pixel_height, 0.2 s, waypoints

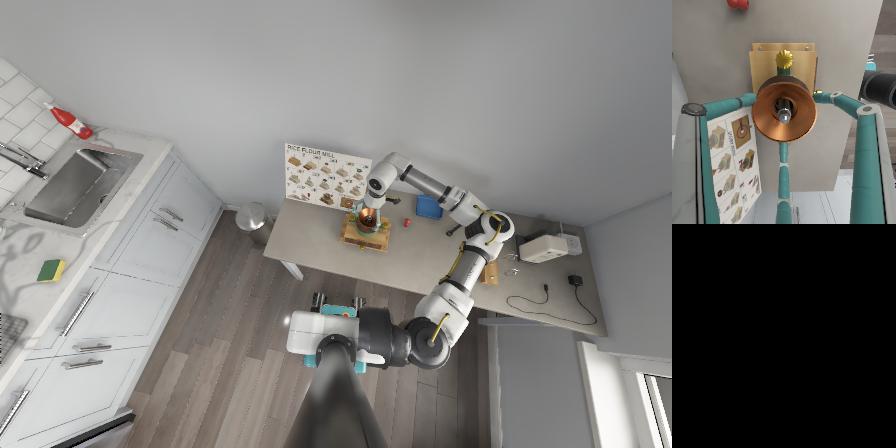R 144 898 433, 0 100 -2, -69 -1 -72, 94, tips 0 -53 199, 47 27 200, -46 26 200. Base. Camera 1079, 0 91 41, 100 0 0

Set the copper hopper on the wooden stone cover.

R368217175500500500485t500505500i494496500m504496500
